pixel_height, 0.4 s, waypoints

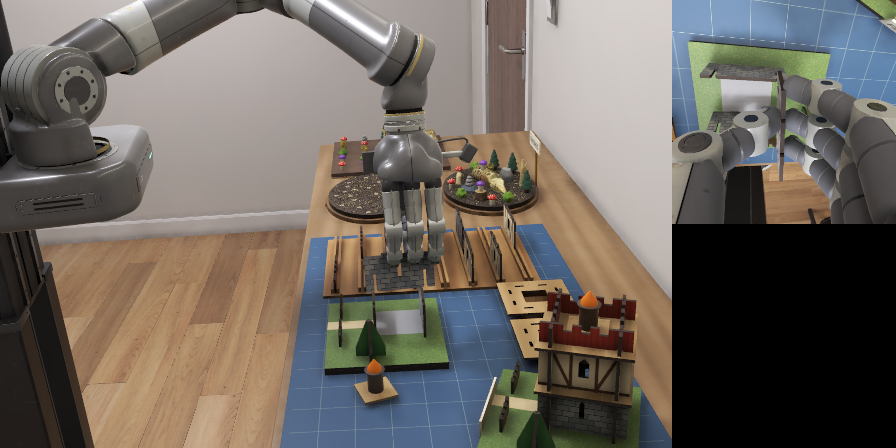R 78 465 1037, 0 98 -18, 3 -18 -98, 0, tips 0 -13 175, 30 8 178, 0 9 177, -30 9 177. Base. Camera 624, -3 37 93, 100 8 0

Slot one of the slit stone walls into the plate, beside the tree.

R410259143499506500500t500520490i500489495m500489495r500489495 B500500500
